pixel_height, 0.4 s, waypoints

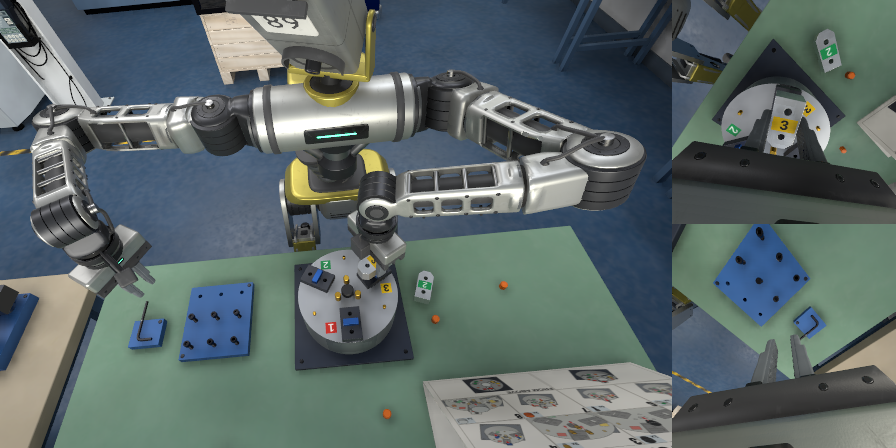R -406 576 287, 0 100 0, -44 0 -90, 20. L 42 609 339, 0 100 0, 57 0 -82, 35. Base. Camera 757, -5 81 58, 100 6 0

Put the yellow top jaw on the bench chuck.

R141284181 L373263143500501500490 B500500500
